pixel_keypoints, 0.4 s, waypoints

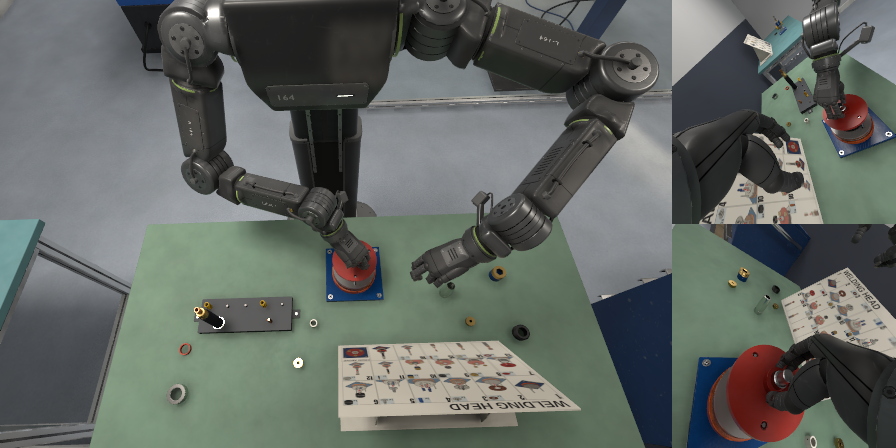R 48 88 864, 3 45 89, 77 55 -31, 29, tips 13 17 104, 20 59 105, 5 59 105, -9 36 47, -18 35 42. L 192 92 673, 2 46 89, 96 -25 11, 43, tips 13 -12 104, 20 -68 105, 5 -67 105, -9 -34 56, -18 -32 50. Base. Camera 936, -2 -46 -89

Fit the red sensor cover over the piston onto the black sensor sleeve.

R519525515512546511523558516t501518496i499490497m500493498r501499501l501499501 L610531500610559500578574500t500499501m500500500r500500500l501500499 B500499500
